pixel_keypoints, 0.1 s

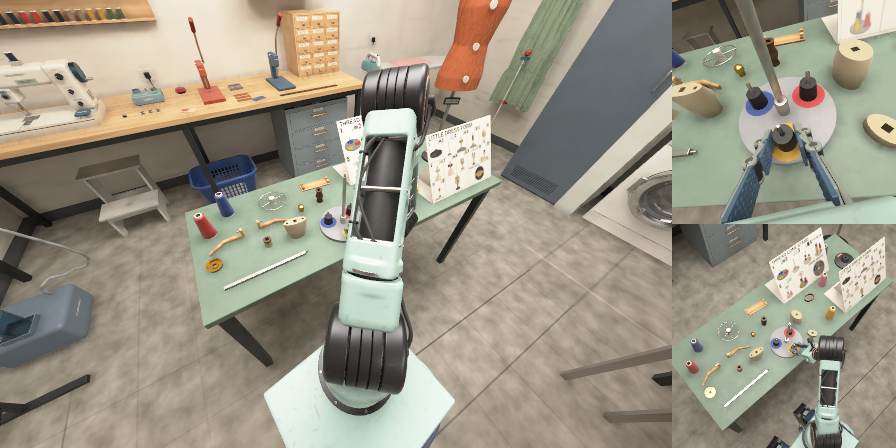R 65 15 879, -42 7 90, 80 -44 41, 34. Base. Camera 705, 0 -67 -74

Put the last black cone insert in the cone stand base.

R533501499509510496522499502 B500500500
